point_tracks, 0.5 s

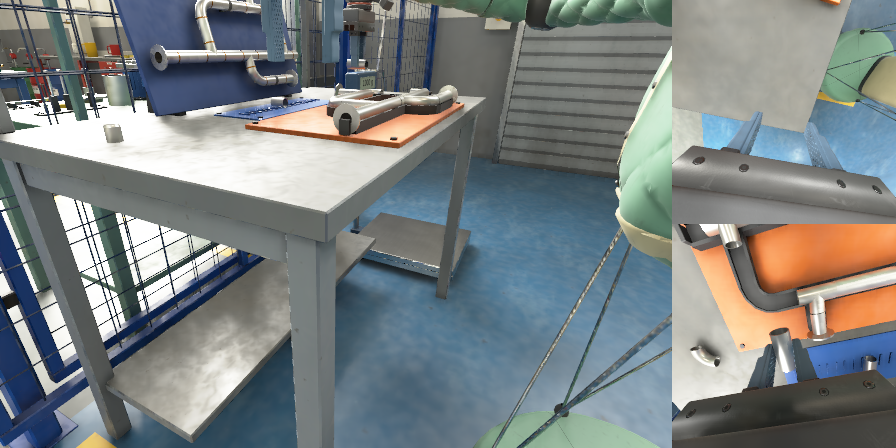R 58 -438 999, -1 90 44, -47 38 -80, 24. L -37 -189 402, -1 90 43, 88 20 -42, 60. Camera 943, 1 -90 -43
0: (358.2, 9.6, 0.947)
1: (360.0, 60.5, 1.017)
2: (353.1, 61.1, 0.982)
10: (297.0, -90.6, 0.351)
11: (333.5, 49.5, 0.385)
12: (271.6, 49.0, 0.419)

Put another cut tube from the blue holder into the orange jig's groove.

0: (400.7, 19.7, 0.945)
1: (398.5, 70.3, 1.005)
2: (396.0, 70.7, 0.989)
10: (297.3, -90.7, 0.351)
11: (333.7, 49.2, 0.386)
12: (271.9, 48.8, 0.419)
